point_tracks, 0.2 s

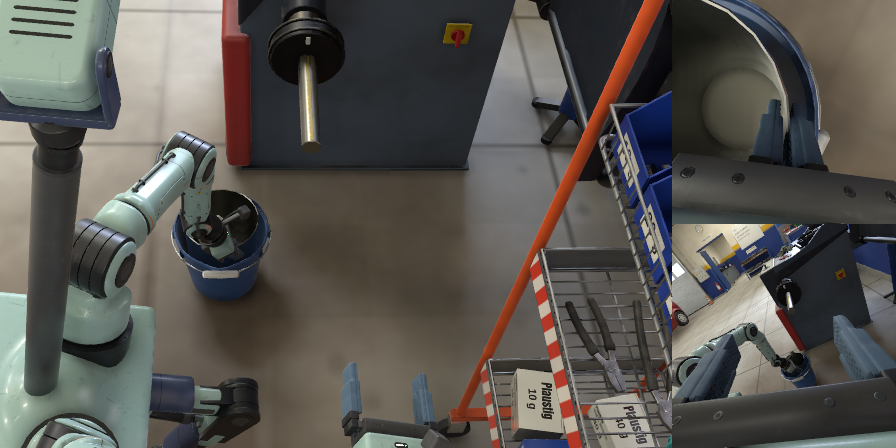R 68 215 1187, -6 -77 63, 93 20 32, 94. L -246 69 2137, 30 35 89, 34 83 -44, 10. Camera 2014, 7 -58 -81
0: (392.9, 461.8, 1.111)
1: (346.0, 373.4, 1.169)
2: (421.3, 384.9, 1.205)
10: (214.9, 234.4, 2.030)
11: (237.2, 255.8, 2.130)
12: (233.7, 245.7, 2.143)

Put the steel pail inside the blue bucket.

0: (392.9, 462.1, 1.111)
1: (346.0, 373.7, 1.168)
2: (421.3, 385.1, 1.205)
10: (215.5, 241.0, 2.052)
11: (236.8, 259.8, 2.155)
12: (234.5, 253.0, 2.163)
